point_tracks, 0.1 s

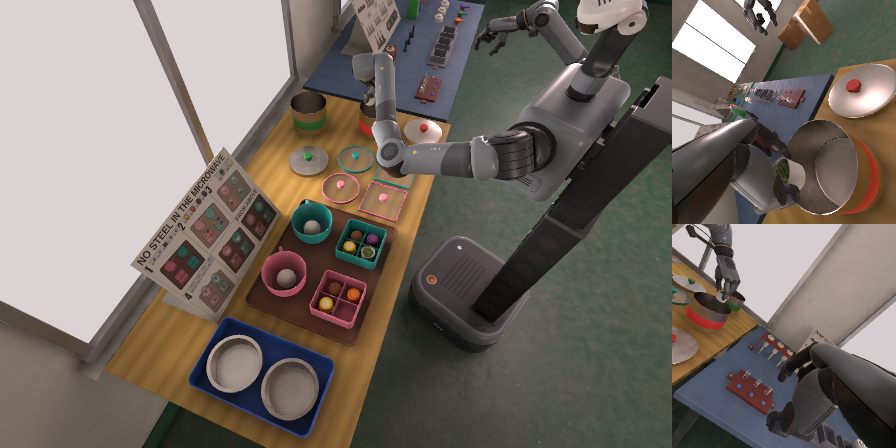R 574 -675 1397, -22 45 86, -90 -44 1, 26, tips 17 17 123, 26 76 125, 6 43 74, -13 41 66. L 133 -480 1367, -19 39 90, -66 63 -41, 20, tips 16 -21 123, 26 -70 125, 6 -45 64, -13 -42 57. Base. Camera 1026, -1 -56 -83
0: (503.3, 18.2, 1.294)
1: (489.4, 50.2, 1.397)
2: (478.7, 45.0, 1.397)
3: (0.017, 0.017, 0.123)
4: (0.026, 0.076, 0.125)
5: (0.006, 0.043, 0.074)
6: (-0.013, 0.041, 0.066)
10: (379.8, 71.3, 1.259)
11: (366.9, 98.2, 1.359)
12: (373.5, 93.1, 1.376)
13: (0.016, -0.021, 0.123)
14: (0.026, -0.070, 0.125)
15: (0.006, -0.045, 0.064)
16: (-0.013, -0.042, 0.057)
base: (0.000, 0.000, 0.000)

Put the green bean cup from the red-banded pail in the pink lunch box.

0: (503.3, 18.2, 1.293)
1: (489.5, 50.2, 1.396)
2: (478.7, 44.9, 1.397)
6: (-0.013, 0.041, 0.067)
10: (377.8, 70.1, 1.218)
11: (365.6, 97.8, 1.319)
12: (369.2, 94.1, 1.330)
13: (0.019, -0.033, 0.122)
14: (0.025, -0.058, 0.122)
16: (-0.013, -0.043, 0.056)
